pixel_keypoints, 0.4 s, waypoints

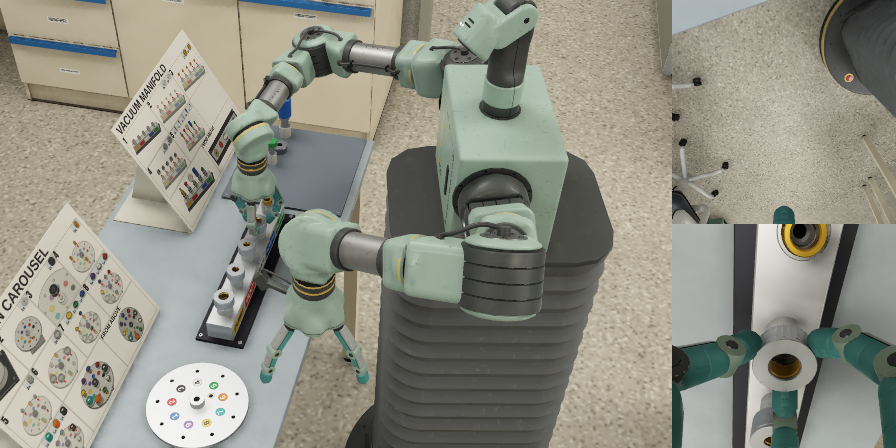R -170 -6 1842, 0 73 68, 81 40 -43, 34, tips 0 -25 146, 22 12 146, -21 13 146. L -32 196 1299, -1 73 68, 0 -68 73, 142, tips 0 82 147, 71 -41 147, -71 -41 147. Base. Camera 2190, 1 -73 -68

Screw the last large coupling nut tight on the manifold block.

R417430500418485501423503499t500520490i472486484m526486485 L477612500479631500477757500 B500500500
